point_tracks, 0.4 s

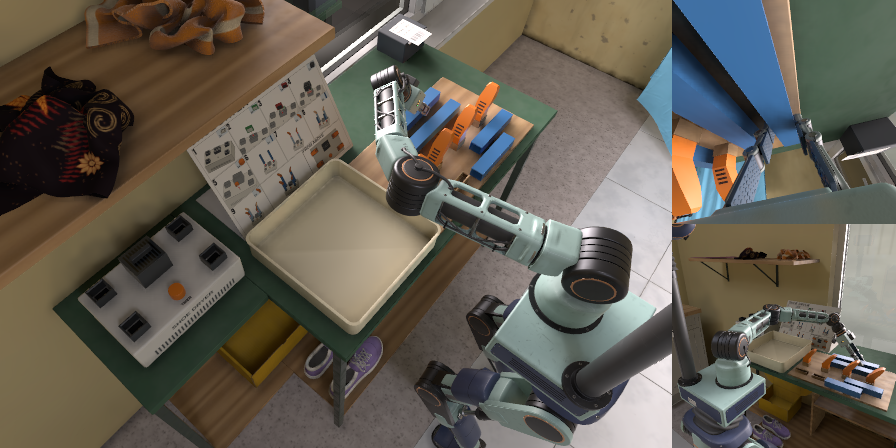R 239 -342 1475, 41 -1 91, -78 -53 34, 35. Base. Camera 1095, 0 -54 -84
0: (405.5, 96.6, 1.365)
1: (424.9, 109.7, 1.466)
2: (409.2, 101.3, 1.484)
base: (0.000, 0.000, 0.000)

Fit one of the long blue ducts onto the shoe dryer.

0: (407.9, 87.9, 1.326)
1: (425.5, 100.5, 1.430)
2: (412.3, 94.2, 1.444)
